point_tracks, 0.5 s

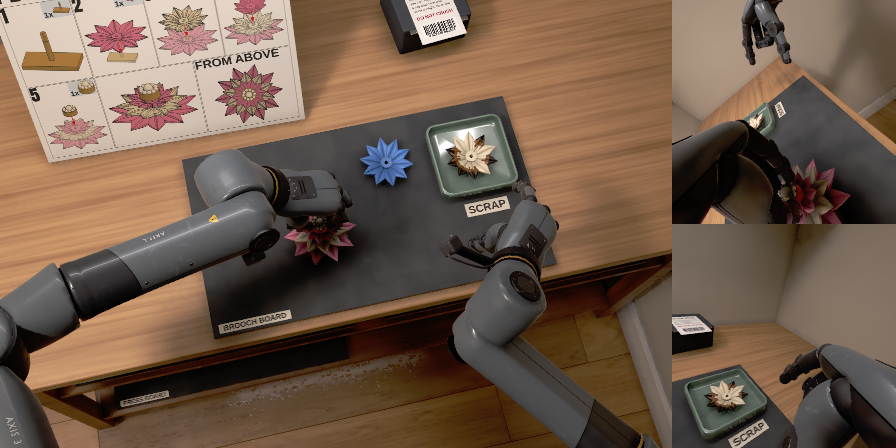R 233 -8 1212, -17 -9 98, 71 -71 6, 58, tips 16 -4 124, 28 97 125, 6 44 75, -13 40 66. L -25 -3 1268, 3 31 95, -96 27 -6, 16, tips 17 -30 123, 25 -63 124, 6 -63 123, -13 -41 58. Camera 1280, 1 -33 -94
0: (533.5, 225.1, 1.095)
1: (480.5, 237.0, 1.210)
2: (518.8, 198.0, 1.215)
3: (0.016, -0.004, 0.124)
4: (0.028, 0.097, 0.125)
5: (0.006, 0.044, 0.075)
6: (-0.013, 0.040, 0.066)
10: (314.1, 193.0, 1.154)
11: (306.3, 224.2, 1.267)
12: (329.9, 217.5, 1.270)
13: (0.017, -0.030, 0.123)
14: (0.025, -0.063, 0.124)
15: (0.006, -0.063, 0.123)
16: (-0.013, -0.041, 0.058)

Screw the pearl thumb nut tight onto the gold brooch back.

0: (533.1, 224.4, 1.095)
1: (480.3, 236.3, 1.211)
2: (518.3, 197.5, 1.215)
3: (0.017, -0.004, 0.124)
4: (0.028, 0.096, 0.125)
10: (314.4, 188.8, 1.157)
11: (312.6, 217.1, 1.271)
12: (324.1, 224.3, 1.267)
13: (0.017, -0.037, 0.122)
14: (0.025, -0.058, 0.123)
15: (0.006, -0.060, 0.123)
